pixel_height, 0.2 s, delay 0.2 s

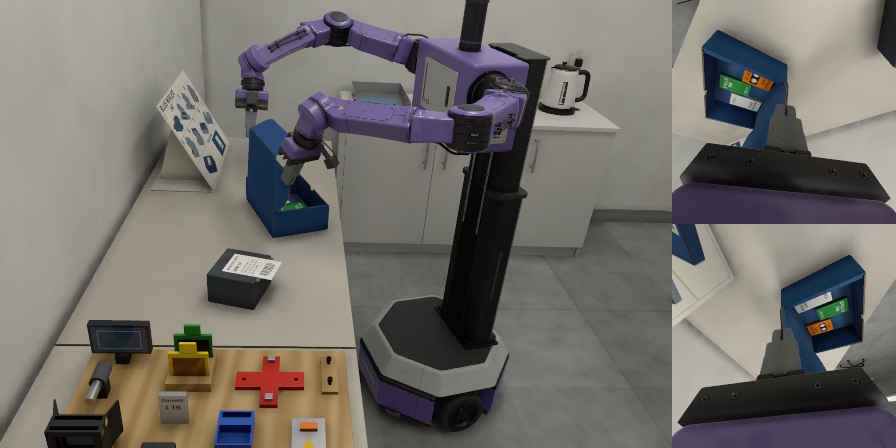R -219 600 1649, -1 90 -43, 99 6 9, 2. L -85 600 1345, -32 90 28, -74 -6 -67, 2. Base. Camera 793, 3 47 88, 100 -6 0

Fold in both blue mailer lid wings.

R259134190494543505498 L296175189501457508498 B500500500
